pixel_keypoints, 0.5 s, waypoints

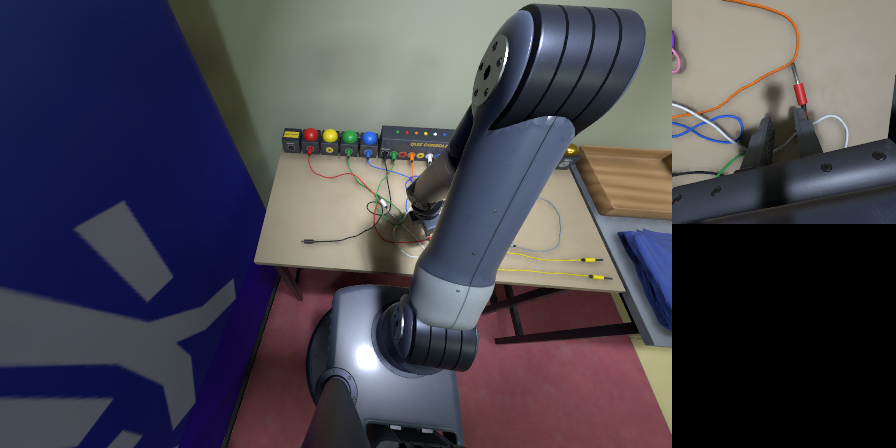R 277 5 755, 33 36 87, 24 87 -44, 25. Base. Head 5 62. Camera 729, 0 -47 -88

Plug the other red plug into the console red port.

R590482499588496498593517498 B500500500
